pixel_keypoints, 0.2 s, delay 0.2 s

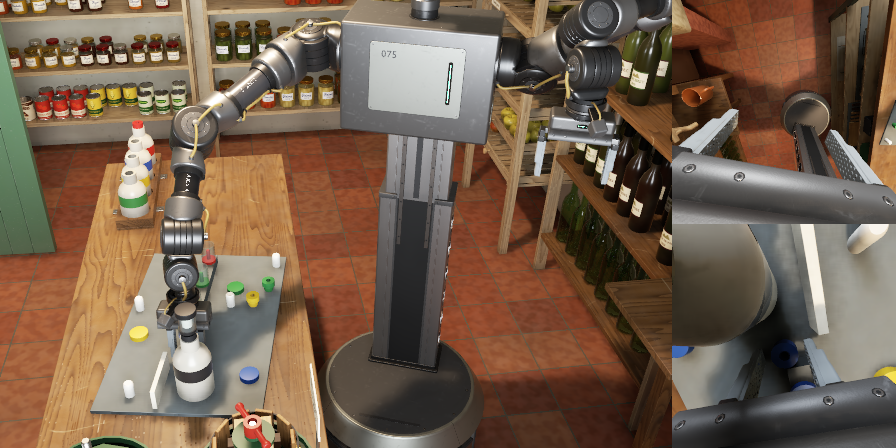R -330 284 1637, -1 90 43, -100 -3 2, 50. L 442 -97 1384, -1 83 55, -97 -14 20, 110. Base. Camera 1187, 1 -83 -55

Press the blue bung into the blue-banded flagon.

R348619500360688500344688500 L744335500 B500500500
